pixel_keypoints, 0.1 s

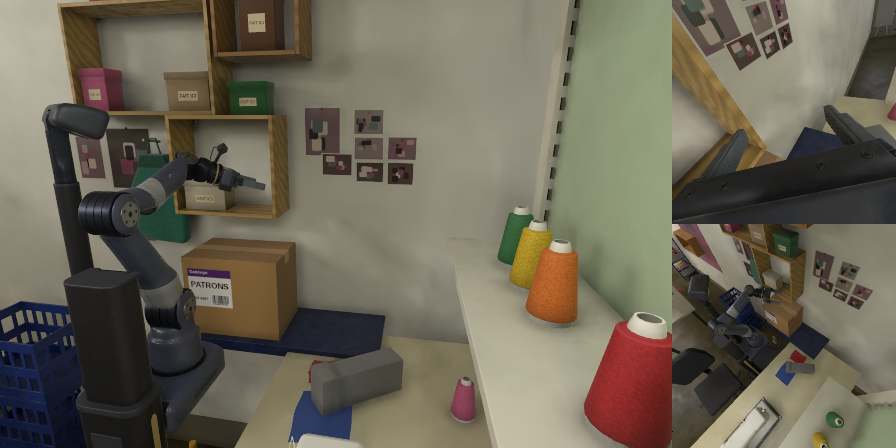R -259 -131 1274, 85 19 49, 44 24 -86, 103. Camera 807, 0 -96 -26

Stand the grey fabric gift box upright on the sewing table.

R389430502423443497428454484
